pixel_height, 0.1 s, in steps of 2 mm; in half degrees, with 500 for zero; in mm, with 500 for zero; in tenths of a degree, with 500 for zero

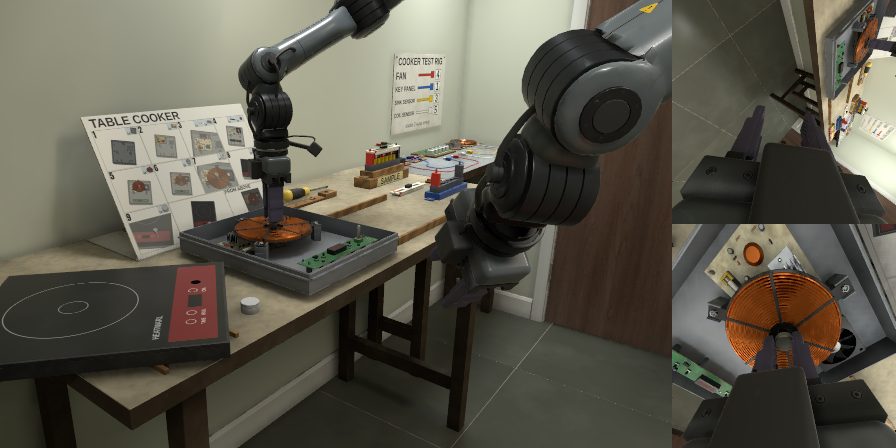R -123 319 1064, 0 100 0, -39 0 92, 23. L 136 246 580, -17 71 69, -17 -71 69, 48. Base. Camera 1195, 0 30 95, 100 -2 0

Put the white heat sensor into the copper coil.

R272213438500500500477 L450275475 B500500500
